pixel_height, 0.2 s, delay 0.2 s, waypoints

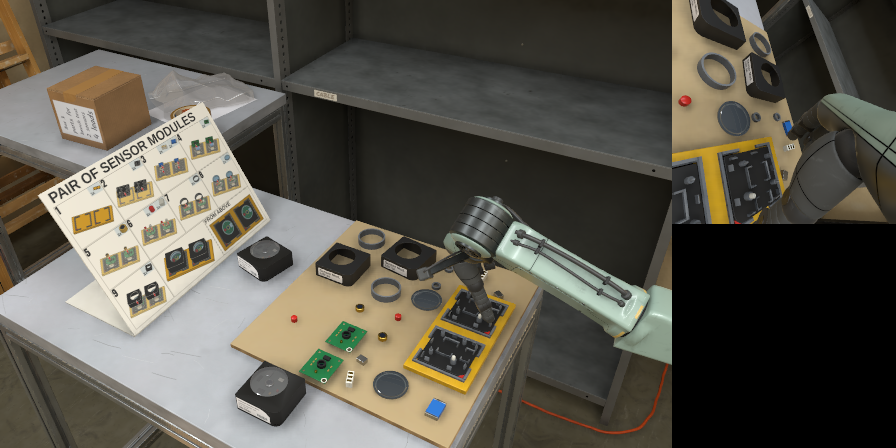R 220 748 849, 30 95 4, -13 0 99, 78, tips 20 -10 148, 19 122 149, 8 52 90, -14 49 80. Base. Camera 829, -2 58 82, 100 3 0

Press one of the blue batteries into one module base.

R470294081500488504476t500518501i500485501m500500499r500501498 B501500500
